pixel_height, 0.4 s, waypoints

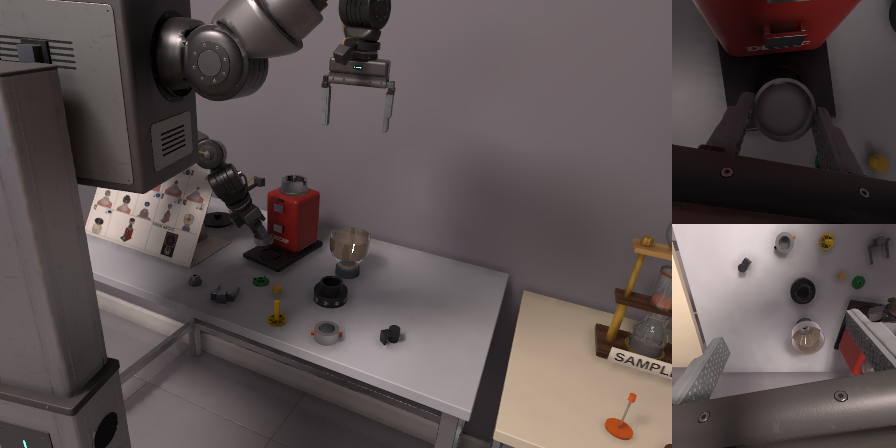R 53 211 950, 0 100 0, -98 0 22, 110. L -173 612 1222, 40 87 29, 60 -1 -80, 54. Base. Camera 703, 3 42 91, 100 -6 0

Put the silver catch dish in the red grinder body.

R354121492 L267240070501500500490 B500500500
